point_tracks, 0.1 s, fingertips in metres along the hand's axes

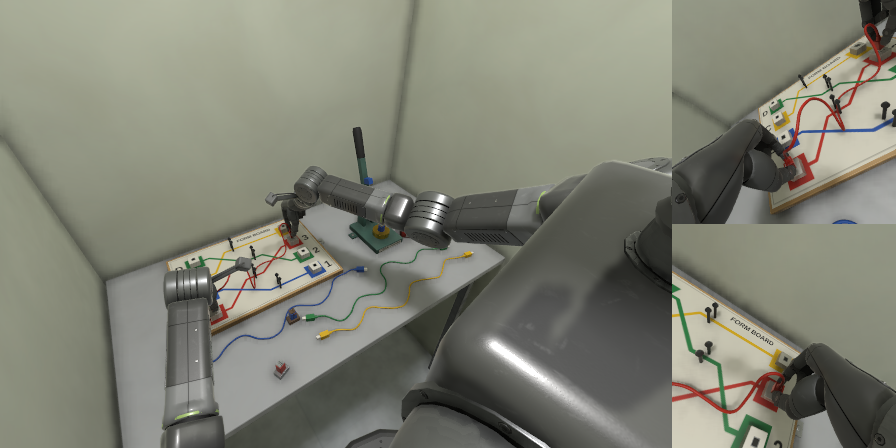R -134 19 946, -4 84 54, -52 -48 71, 2, tips 16 34 124, 17 57 125, 7 45 63, -10 43 56, -22 42 51. L -292 188 737, 3 72 69, 57 55 -61, 1, tips 17 -36 125, 16 -58 125, 7 -45 62, -11 -43 56, -22 -42 51. Base. Camera 674, 1 -78 -63
0: (289.3, 194.2, 0.881)
1: (292.5, 231.2, 0.938)
2: (289.4, 227.6, 0.954)
3 thumb: (0.016, 0.034, 0.124)
4 index: (0.017, 0.057, 0.125)
5 middle: (0.007, 0.045, 0.063)
6 ring: (-0.010, 0.043, 0.056)
7 little: (-0.022, 0.042, 0.051)
10: (193.7, 271.1, 0.654)
11: (212.6, 305.6, 0.731)
12: (209.7, 299.4, 0.743)
13 thumb: (0.017, -0.036, 0.125)
14 index: (0.016, -0.058, 0.125)
15 middle: (0.007, -0.045, 0.062)
16 ring: (-0.011, -0.043, 0.056)
17 little: (-0.022, -0.042, 0.051)
base: (0.000, 0.000, 0.000)

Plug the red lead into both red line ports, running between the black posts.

0: (288.2, 195.4, 0.888)
1: (293.9, 232.1, 0.945)
2: (290.2, 229.4, 0.958)
3 thumb: (0.016, 0.046, 0.121)
4 index: (0.018, 0.045, 0.121)
6 ring: (-0.010, 0.043, 0.055)
7 little: (-0.022, 0.042, 0.052)
10: (193.1, 272.4, 0.661)
11: (210.7, 308.8, 0.733)
12: (209.4, 302.2, 0.747)
13 thumb: (0.015, -0.049, 0.121)
14 index: (0.018, -0.046, 0.121)
16 ring: (-0.010, -0.043, 0.056)
